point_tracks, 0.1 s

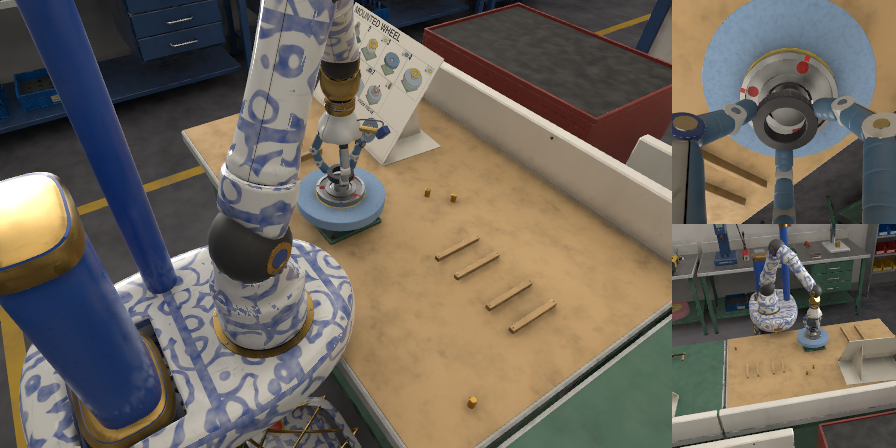R 8 -117 1017, 0 72 70, -75 46 -47, 52, tips 0 -34 146, 32 18 146, -27 16 146. Base. Camera 759, 0 -72 -70
0: (338.8, 121.1, 0.934)
1: (350.8, 162.5, 1.034)
2: (325.9, 175.9, 1.000)
3: (0.000, -0.034, 0.146)
4: (0.032, 0.018, 0.146)
5: (-0.027, 0.016, 0.146)
base: (0.000, 0.000, 0.000)

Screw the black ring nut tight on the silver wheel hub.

0: (338.3, 122.3, 0.935)
1: (347.8, 164.9, 1.032)
2: (328.1, 175.6, 1.005)
3: (0.000, -0.021, 0.143)
4: (0.015, 0.009, 0.141)
5: (-0.011, 0.007, 0.140)
